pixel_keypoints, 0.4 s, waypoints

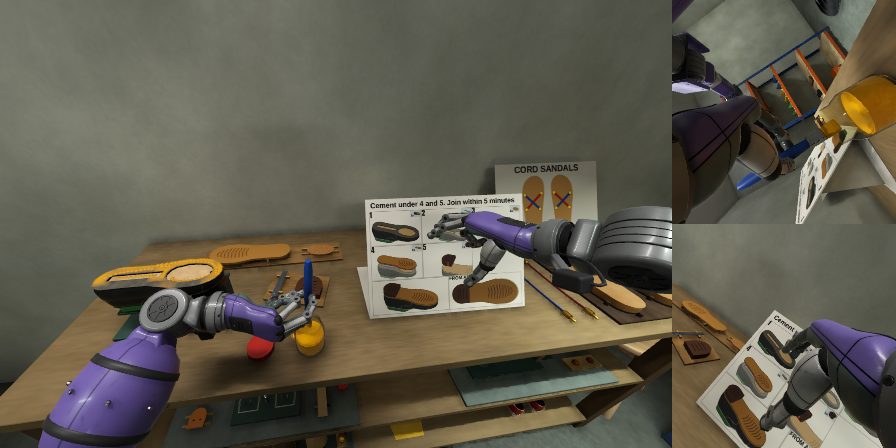R 221 60 427, -26 59 77, -36 -79 49, 90, tips 15 -6 124, 24 100 126, 6 99 125, -10 40 66. L -59 148 439, 72 -28 64, -69 -38 61, 10, tips 15 -33 124, 23 -58 125, 6 -58 125, -10 -44 55. Base. Camera 505, 0 -85 -52

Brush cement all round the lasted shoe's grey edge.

R666488500632583503599513497t500500500i500501499m500500500r500500499 L407643455466586457472596469t501482494i498511496m500509496r500500500 B500500500
